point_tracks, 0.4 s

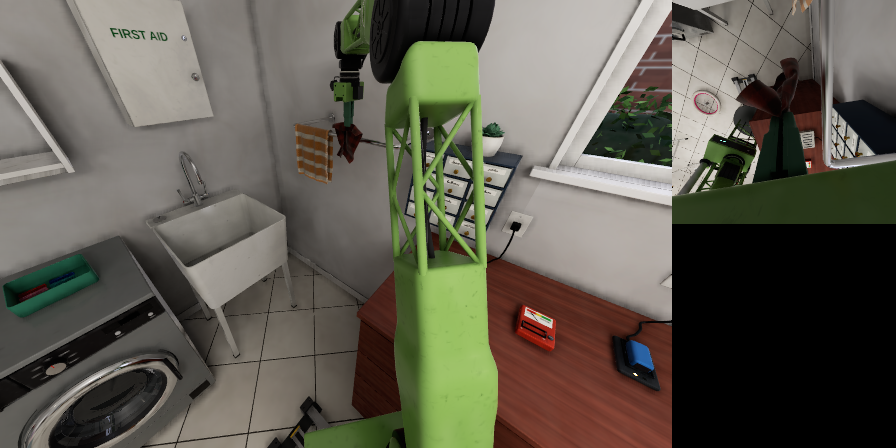R 44 -342 800, 0 82 57, 59 -46 66, 2. Base. Head -10 35. Camera 675, 0 -82 -57
0: (348.3, 87.9, 0.732)
1: (345.5, 127.6, 0.792)
2: (349.0, 126.5, 0.807)
base: (0.000, 0.000, 0.000)
head: (-0.176, 0.605)

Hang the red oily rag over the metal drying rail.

0: (351.4, 81.7, 0.724)
1: (347.8, 122.3, 0.784)
2: (352.2, 121.2, 0.800)
head: (-0.178, 0.604)
